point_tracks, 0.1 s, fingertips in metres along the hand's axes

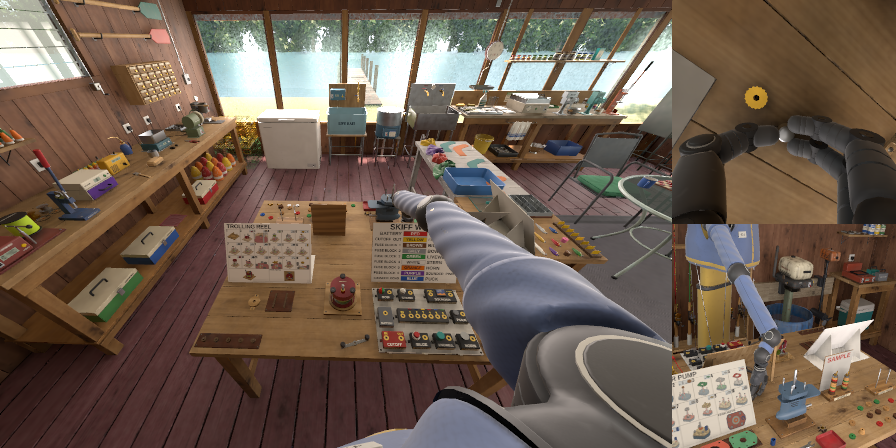R 369 156 1288, -2 85 52, -85 26 -46, 8, tips 0 -17 158, 15 13 159, -15 15 160. Base. Camera 934, 0 -77 -64
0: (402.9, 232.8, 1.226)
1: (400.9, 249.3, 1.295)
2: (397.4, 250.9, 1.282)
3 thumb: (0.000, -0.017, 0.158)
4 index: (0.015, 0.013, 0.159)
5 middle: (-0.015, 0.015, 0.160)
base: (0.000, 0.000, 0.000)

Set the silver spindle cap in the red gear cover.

0: (402.8, 229.8, 1.214)
1: (400.2, 246.8, 1.281)
2: (397.7, 247.9, 1.272)
3 thumb: (0.000, -0.013, 0.156)
4 index: (0.015, 0.010, 0.157)
5 middle: (-0.015, 0.010, 0.158)
